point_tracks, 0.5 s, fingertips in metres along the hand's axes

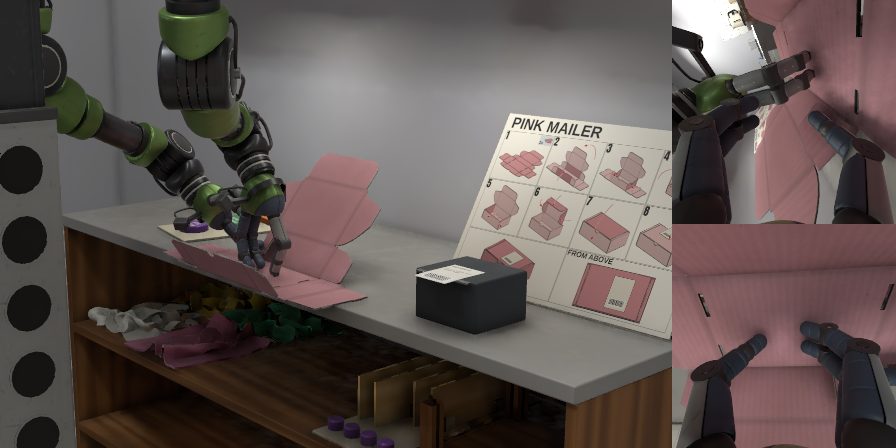R -120 68 1830, 2 98 19, -65 -13 75, 36, tips 0 -28 145, 12 25 145, -12 26 145. L -146 6 1894, 67 34 -66, 19 78 59, 54, tips 0 36 145, 12 -35 146, -12 -35 146. Base. Camera 476, 0 -98 -21
0: (261.1, 192.9, 1.806)
1: (273.6, 266.0, 1.809)
2: (253.5, 260.5, 1.851)
3 thumb: (0.000, -0.028, 0.145)
4 index: (0.012, 0.025, 0.145)
5 middle: (-0.012, 0.026, 0.145)
10: (210.6, 204.0, 1.974)
11: (256.2, 243.1, 1.916)
12: (246.3, 209.9, 1.872)
13 thumb: (0.000, 0.036, 0.145)
14 index: (0.012, -0.035, 0.146)
15 middle: (-0.012, -0.035, 0.146)
base: (0.000, 0.000, 0.000)

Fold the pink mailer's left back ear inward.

0: (261.5, 198.4, 1.807)
1: (274.6, 271.5, 1.808)
2: (253.7, 266.0, 1.851)
3 thumb: (0.000, -0.028, 0.146)
4 index: (0.012, 0.027, 0.146)
5 middle: (-0.012, 0.027, 0.146)
10: (193.5, 199.3, 2.002)
11: (238.2, 237.8, 1.944)
12: (227.9, 204.6, 1.900)
13 thumb: (0.000, 0.037, 0.145)
